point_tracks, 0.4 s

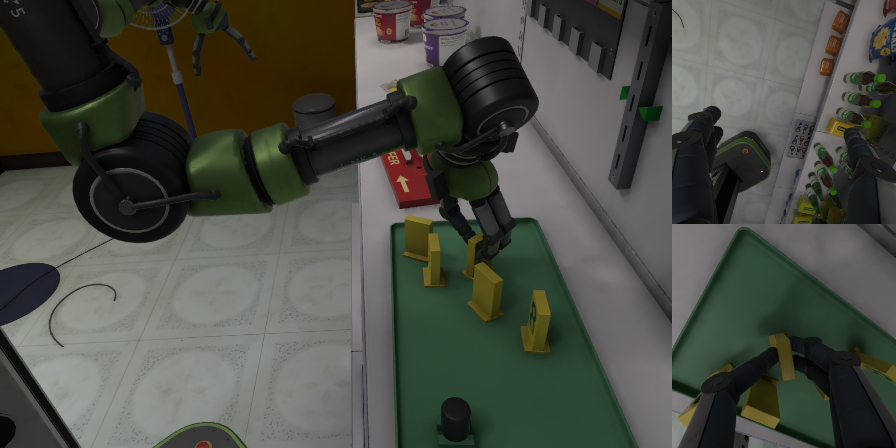R 187 25 658, 35 78 52, 52 30 -80, 6, tips 0 -12 144, 12 11 147, -12 12 146. L -291 -423 1332, 18 73 66, 97 -23 -1, 126, tips 0 75 145, 12 -74 147, -12 -74 147. Base. Camera 1438, -10 -82 -57
0: (458.4, 164.7, 0.595)
1: (472.0, 239.0, 0.669)
2: (487.0, 245.7, 0.648)
3: (0.000, -0.012, 0.144)
4: (0.012, 0.011, 0.147)
5: (-0.012, 0.012, 0.146)
10: (207.8, 15.4, 1.253)
11: (250.8, 54.7, 1.331)
12: (196.6, 67.8, 1.333)
13: (0.000, 0.075, 0.145)
14: (0.012, -0.074, 0.147)
15: (-0.012, -0.074, 0.147)
base: (0.000, 0.000, 0.000)

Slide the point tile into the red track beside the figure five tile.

0: (451.1, 149.8, 0.586)
1: (475.3, 220.3, 0.661)
2: (486.2, 225.8, 0.645)
3: (0.000, 0.017, 0.127)
4: (0.012, -0.015, 0.134)
5: (-0.012, -0.010, 0.135)
10: (207.7, 15.5, 1.253)
11: (250.7, 54.8, 1.331)
12: (196.6, 67.9, 1.333)
